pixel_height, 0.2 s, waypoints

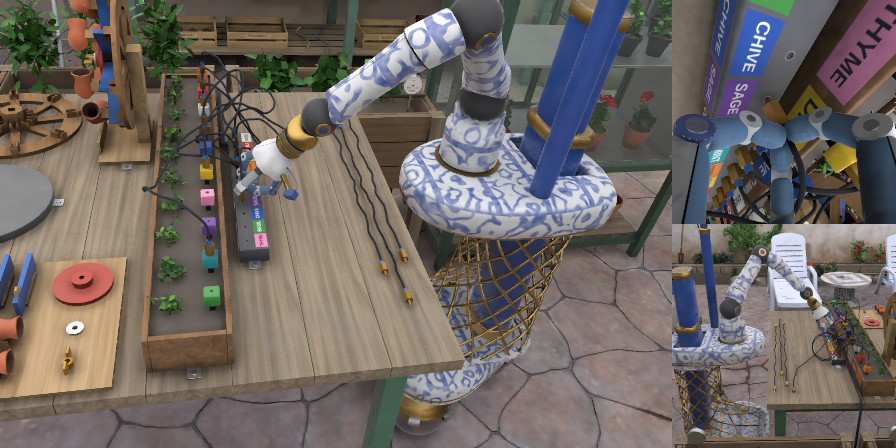R -136 737 1006, -62 78 8, -79 -61 -9, 3, tips 0 -7 128, 9 4 132, -10 4 132. Base. Camera 805, 6 63 77, 100 -9 0

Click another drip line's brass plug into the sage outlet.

R241187068500500500497t500502499i490495493m510497492 B500500500
